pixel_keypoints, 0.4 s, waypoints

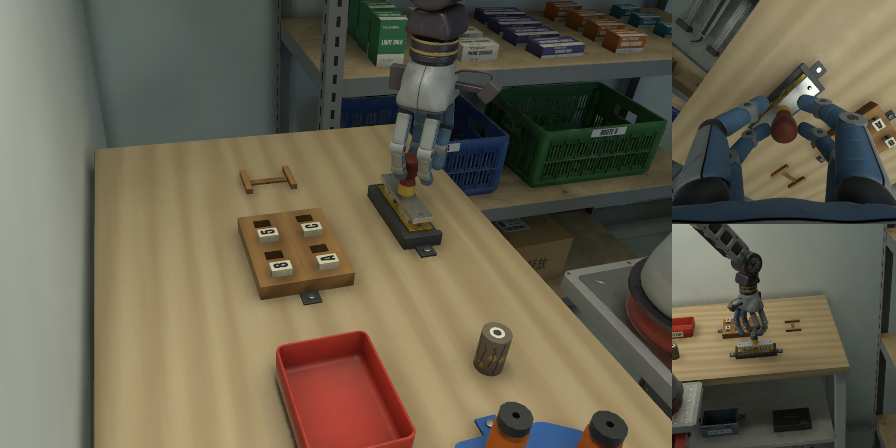R 116 -82 844, -3 84 54, -42 48 -77, 31, tips 19 -24 146, 18 23 147, -18 24 147, -18 -24 147. Base. Camera 1299, 6 -82 -57

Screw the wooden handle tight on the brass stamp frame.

R586279498580390503567415500t500499500i500501500m500501500r500499500 B500500500
